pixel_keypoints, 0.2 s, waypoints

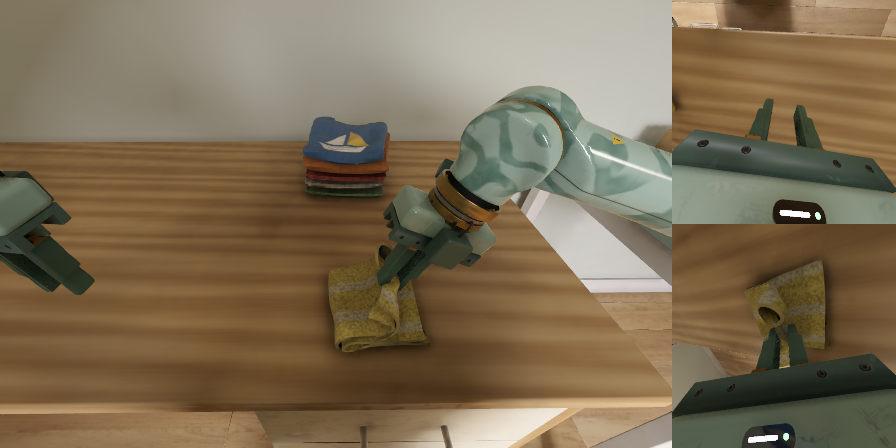R 75 71 374, -42 70 58, 91 31 29, 13. L -302 62 311, 10 73 67, -98 -4 19, 30. Base. Head 0 40. Camera 1162, 0 -77 -64

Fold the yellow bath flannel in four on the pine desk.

R624506555554589541570597539 L130450500 B500500500
